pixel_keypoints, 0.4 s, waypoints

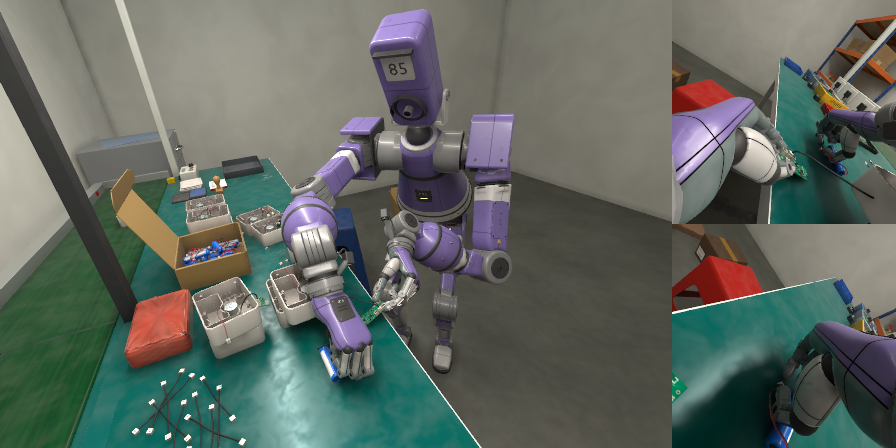R 18 254 555, -9 95 29, 60 28 -75, 3, tips 18 33 107, 18 60 108, 6 43 74, -10 40 66. L 91 157 674, -70 65 -31, -61 -31 72, 7, tips 16 -42 124, 15 -76 126, 5 -54 123, -10 -40 66. Camera 479, -9 -89 -45

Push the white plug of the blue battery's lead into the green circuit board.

R515628500505713498513723506t499500499m500500500r500500500 L577551499538607496546613504t500493498i500504500m500501499r500500499
